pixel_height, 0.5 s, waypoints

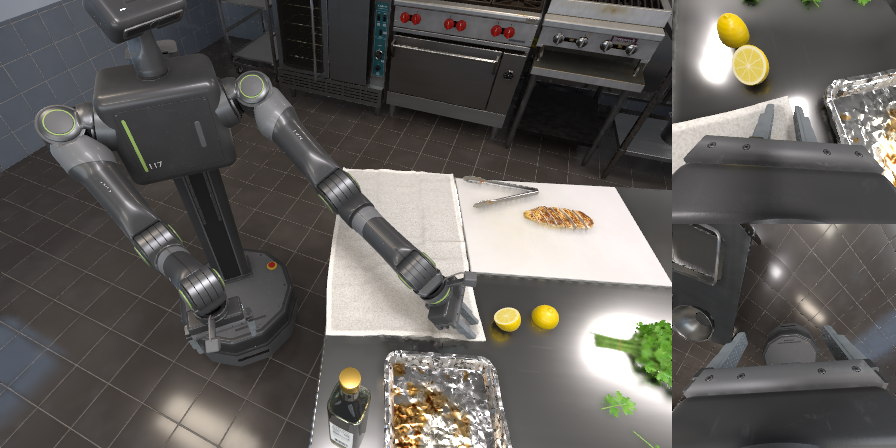R -260 809 394, 0 100 0, -94 0 -35, 110. L 300 801 414, 66 70 -26, -38 0 -93, 28. Camera 834, -1 73 68, 100 1 0

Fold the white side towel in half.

R226338024500500500500 L470333015500500499500
